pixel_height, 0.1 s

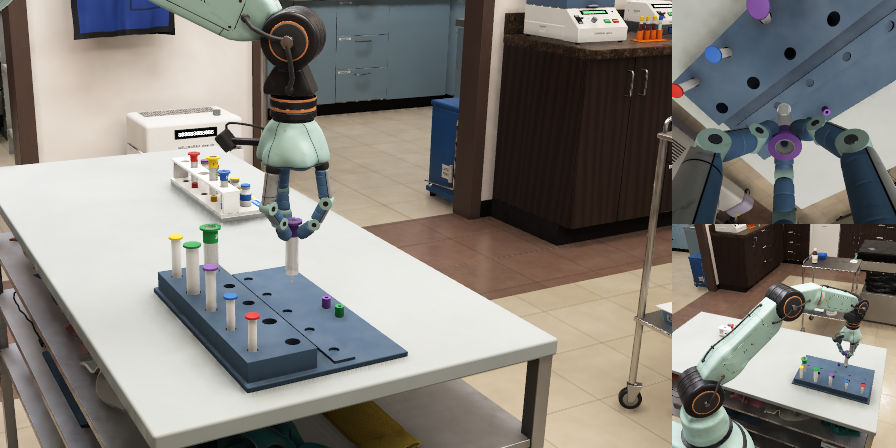R -50 386 1175, 0 100 2, 62 -1 78, 12, tips 0 -14 146, 13 7 146, -11 7 145. Base. Camera 540, 1 31 95, 100 -2 0

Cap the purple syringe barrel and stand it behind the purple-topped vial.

R310227142499497499488t500513494i483489489m517489489 B500500500
